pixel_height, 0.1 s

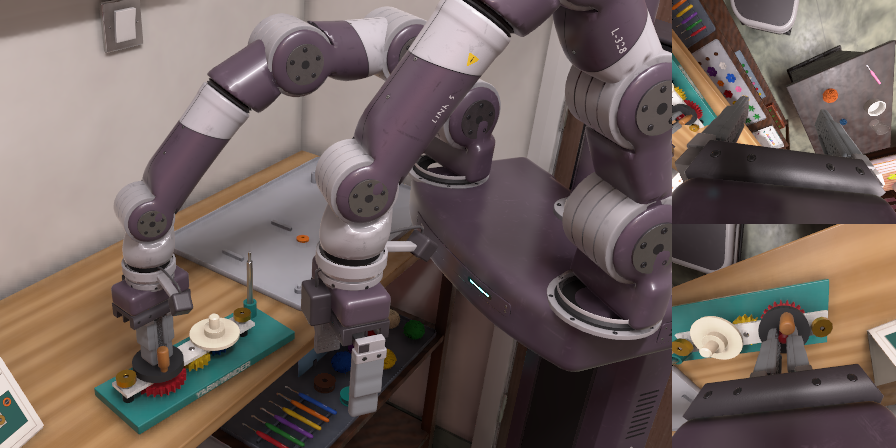R -224 667 813, 0 100 0, -65 0 -76, 14. L 33 510 600, 0 100 0, 36 0 -93, 94. Base. Camera 743, 2 48 87, 100 -5 0

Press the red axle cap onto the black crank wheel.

R156349075500500501515 L343369233500500500500 B500500500
